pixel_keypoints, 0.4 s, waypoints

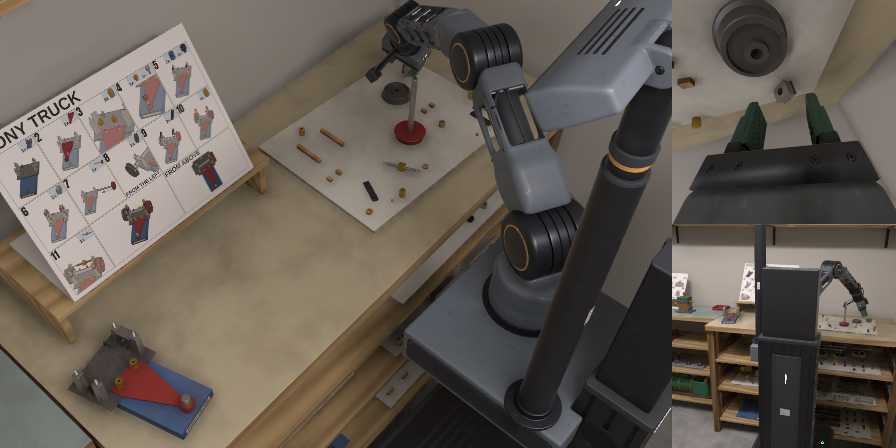R 158 -366 1777, 8 21 97, -81 -55 19, 50. Base. Camera 1186, 0 -65 -76

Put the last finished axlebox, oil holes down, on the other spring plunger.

R573218501578270501563232501 B500500500
